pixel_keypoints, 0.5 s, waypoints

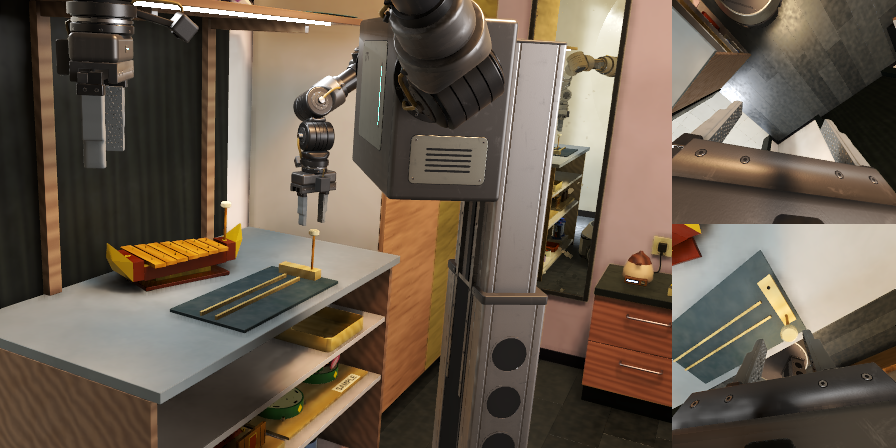R -60 -12 1787, -5 97 24, 74 -12 66, 51. L -252 -83 779, -5 97 24, 13 25 -96, 110. Base. Camera 588, 5 -97 -24

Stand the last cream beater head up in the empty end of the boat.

R478460510465532510487526510 L266217500258400500280374500 B500500500
